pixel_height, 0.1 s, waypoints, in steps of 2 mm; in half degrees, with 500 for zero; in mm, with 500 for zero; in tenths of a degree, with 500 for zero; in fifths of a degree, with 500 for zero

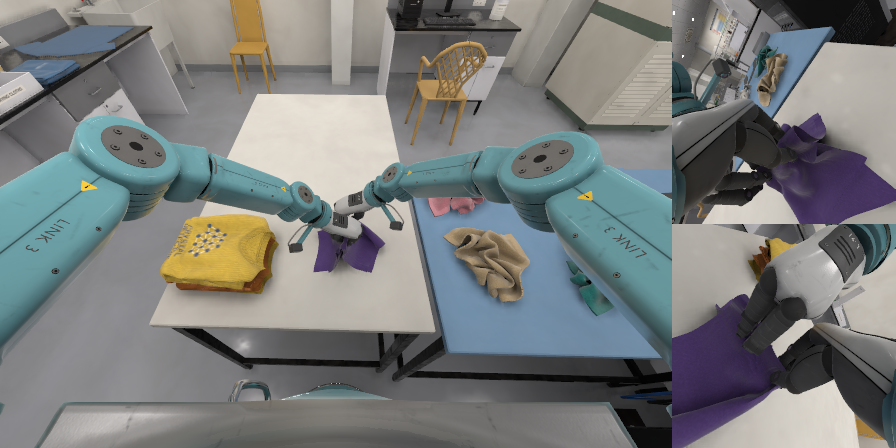R 34 565 457, -1 96 29, -100 -2 4, 0, tips 16 37 124, 22 50 125, 5 46 125. L 30 566 383, 7 97 24, -100 6 4, 0, tips 13 -36 125, 20 -50 125, 4 -50 126. Base. Head 0 52. Camera 1447, 0 79 62, 100 0 0

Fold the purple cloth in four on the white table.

R347212457499501500500t500516494i498488495m500495497 L347234457500500502500t503479493i499512495m501507497 B500499500 E500500
